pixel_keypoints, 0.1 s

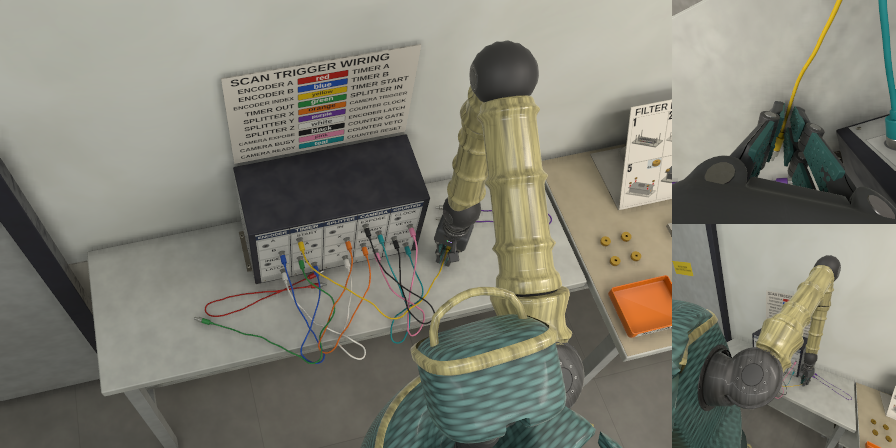R 284 77 1919, -3 48 88, -92 -35 16, 11. Base. Camera 1729, 3 -49 -87

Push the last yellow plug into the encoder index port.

R618502482614538484607534483 B500500500
